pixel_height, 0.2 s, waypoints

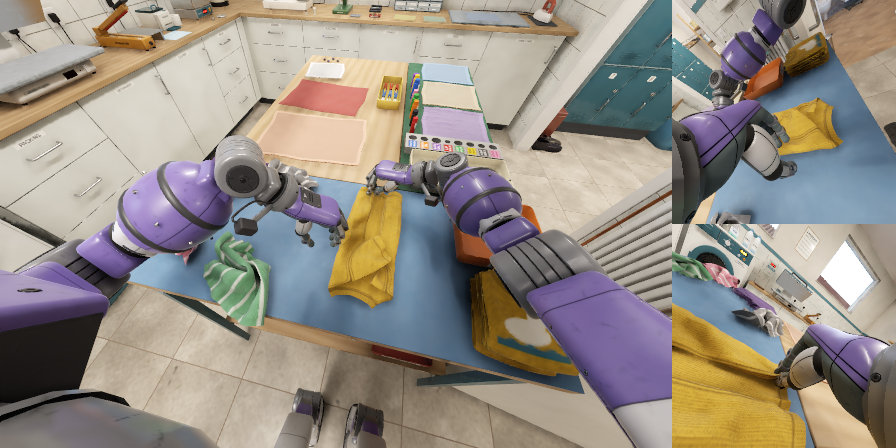R 107 477 477, -37 91 20, -80 -42 43, 0, tips 14 39 125, 21 51 126, 4 50 126, -12 47 122. L -29 402 254, -1 100 0, -99 -1 -14, 32, tips 15 -23 124, 21 -70 125, 4 -70 126, -13 -71 122. Base. Camera 501, 0 80 60, 100 0 0

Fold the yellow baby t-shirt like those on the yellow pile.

R371190025t502511495i499496498m500501499r499506500 L321237100499494499502t500500500i500499500m500499499r500500500 B500500500
